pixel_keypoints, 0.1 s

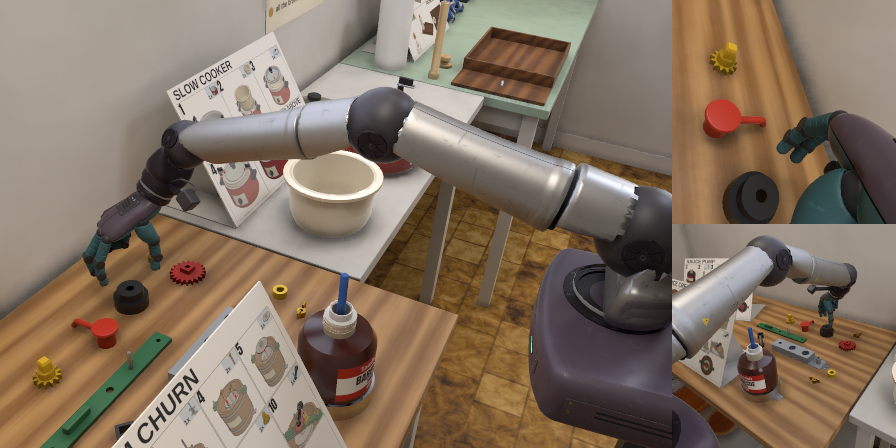R -345 76 1123, -7 83 56, -89 20 -40, 70, tips 15 4 124, 24 90 126, 6 90 125, -10 40 66, -22 39 60. Base. Camera 795, 7 -82 -56

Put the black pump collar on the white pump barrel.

R284478503321558504262578502t500500500i500500500m500500500r500500501l500500500 B500500500
